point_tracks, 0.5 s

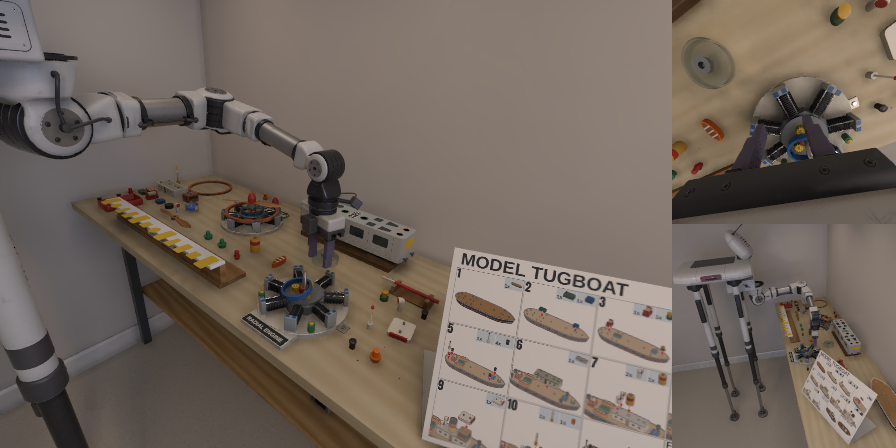R -39 80 784, -8 91 40, 62 36 -70, 50. Base. Camera 501, 8 -91 -41
0: (321.8, 209.9, 0.736)
1: (310.6, 249.9, 0.809)
2: (327.4, 262.4, 0.760)
base: (0.000, 0.000, 0.000)

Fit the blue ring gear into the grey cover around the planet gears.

0: (292.5, 218.7, 0.685)
1: (287.8, 256.5, 0.780)
2: (311.9, 277.8, 0.694)
